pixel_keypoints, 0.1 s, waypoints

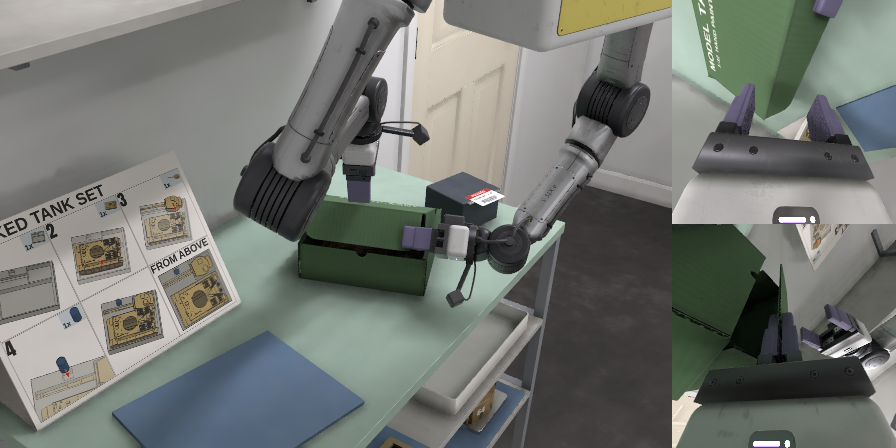R 132 25 1391, -97 -12 19, -18 -13 -97, 2. L 45 -74 1363, 4 75 66, -14 65 -74, 66. Base. Camera 832, 1 -87 -49

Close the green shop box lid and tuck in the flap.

R639533501573521499572520503 L526357507522465505529421505 B500500500
